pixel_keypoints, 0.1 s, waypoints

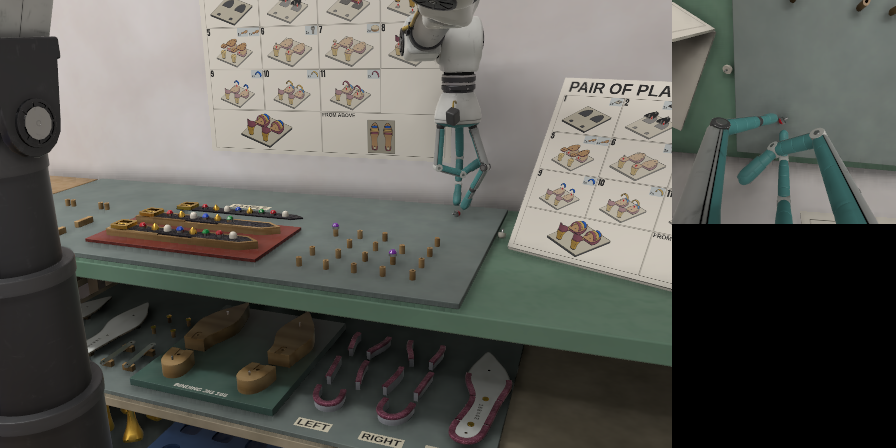R 223 -42 1182, 3 95 30, -69 -19 70, 40, tips 0 -18 200, -38 -22 123, -15 8 200. Base. Camera 361, -3 -95 -30

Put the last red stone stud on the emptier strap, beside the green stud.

R617384503628482505604474502i500500500m500500500 B500499500
